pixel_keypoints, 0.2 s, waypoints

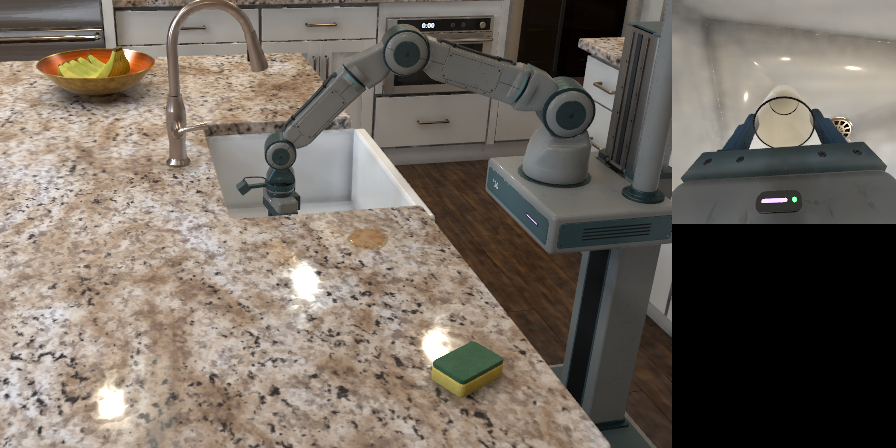R -132 38 1998, -3 90 43, -40 -41 82, 78. Camera 1012, 3 -90 -43

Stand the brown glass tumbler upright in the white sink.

R444467505450548507437524503
